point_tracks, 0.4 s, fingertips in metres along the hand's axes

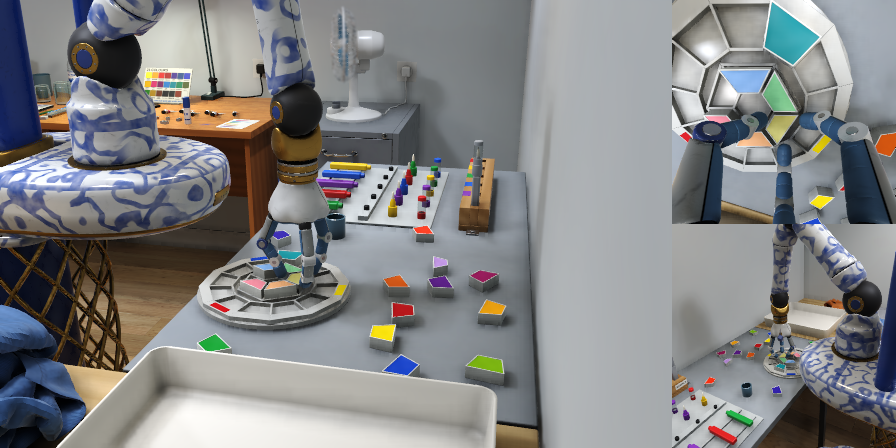R -56 73 1042, 0 93 36, 97 8 -21, 41, tips 0 -29 147, 24 14 146, -24 14 146. Base. Camera 1253, -1 -94 -35
0: (297.3, 196.4, 0.999)
1: (280.2, 268.2, 1.049)
2: (317.9, 271.9, 1.036)
3 thumb: (0.000, -0.029, 0.147)
4 index: (0.024, 0.014, 0.146)
5 middle: (-0.024, 0.014, 0.146)
base: (0.000, 0.000, 0.000)

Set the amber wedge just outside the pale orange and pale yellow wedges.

0: (326.9, 180.0, 0.978)
1: (305.0, 256.6, 1.018)
2: (349.4, 255.4, 1.022)
3 thumb: (0.000, -0.031, 0.147)
4 index: (0.028, 0.016, 0.146)
5 middle: (-0.028, 0.015, 0.146)
